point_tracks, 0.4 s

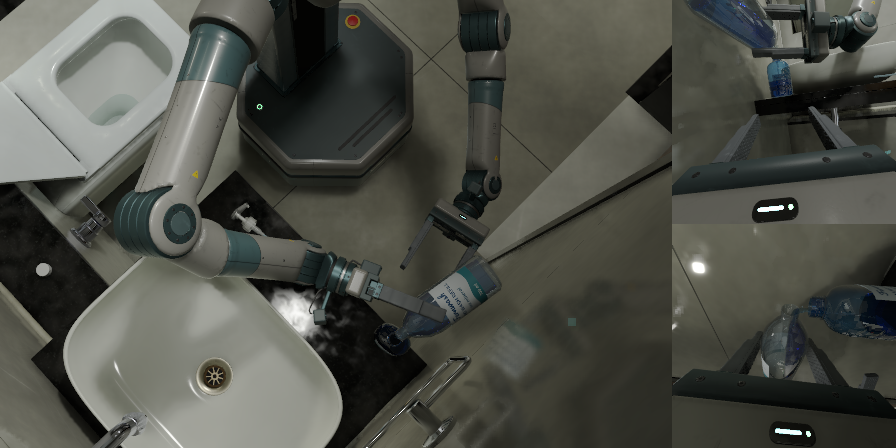R 181 163 1231, 93 36 -11, 7 13 99, 77. L 189 110 1434, -53 77 -36, -84 -54 9, 90. Camera 2257, 1 -18 -98
0: (373.4, 288.9, 1.245)
1: (437.5, 313.3, 1.183)
2: (433.4, 313.2, 1.279)
10: (451.8, 231.1, 1.477)
11: (402.7, 261.0, 1.439)
12: (447.1, 289.5, 1.429)

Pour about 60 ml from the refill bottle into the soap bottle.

0: (373.4, 288.8, 1.245)
1: (437.2, 313.2, 1.188)
2: (433.8, 313.2, 1.274)
10: (451.8, 231.1, 1.477)
11: (402.7, 260.9, 1.439)
12: (447.1, 289.4, 1.429)
